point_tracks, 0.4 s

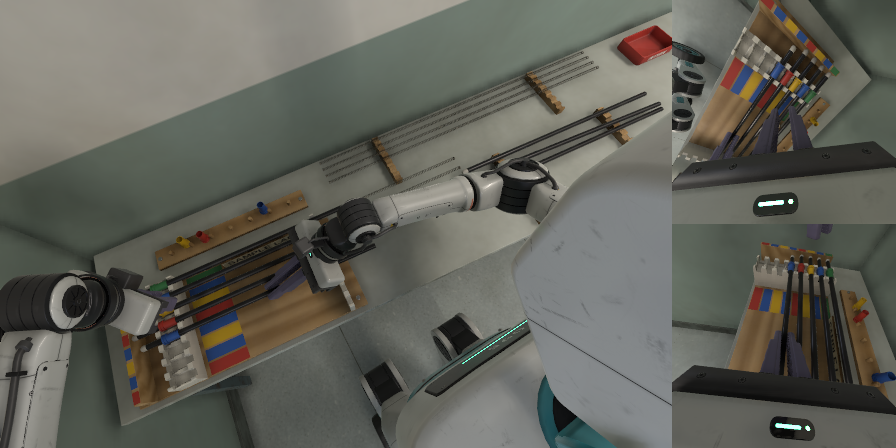R -128 136 724, -64 55 54, -40 -84 38, 11. L -312 138 628, 0 21 98, -94 -34 7, 19. Base. Camera 775, -8 -38 -92
0: (308.0, 260.1, 0.660)
1: (275.5, 295.5, 0.718)
2: (270.6, 281.9, 0.730)
10: (121.0, 300.8, 0.511)
11: (151.1, 296.2, 0.629)
12: (170.9, 304.0, 0.627)
base: (0.000, 0.000, 0.000)

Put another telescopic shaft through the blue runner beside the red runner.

0: (301.5, 263.2, 0.659)
1: (269.1, 297.6, 0.718)
2: (264.8, 285.4, 0.728)
10: (121.0, 300.7, 0.510)
11: (151.2, 296.1, 0.629)
12: (171.0, 303.9, 0.626)
